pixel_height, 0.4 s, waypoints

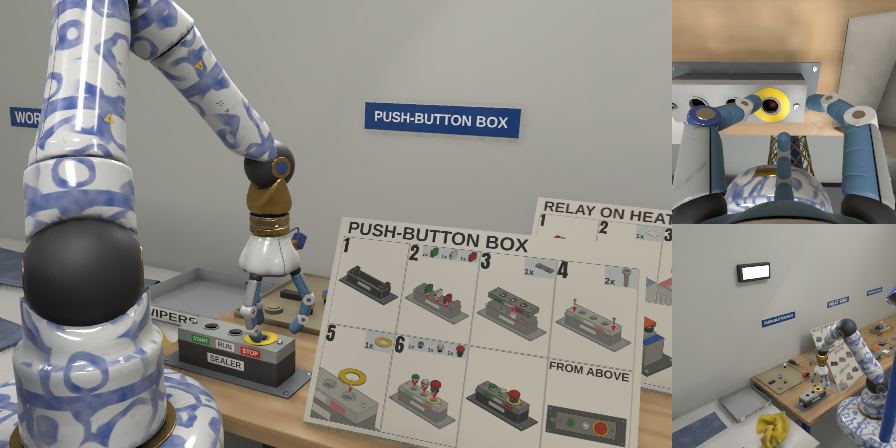R -94 376 893, 0 100 1, 56 0 -83, 57, tips 0 -37 147, 32 19 147, -31 18 147. Base. Camera 468, 1 23 97, 100 -3 0

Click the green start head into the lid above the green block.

R281278150519489487485t500508499i493496500m506496499 B500500500
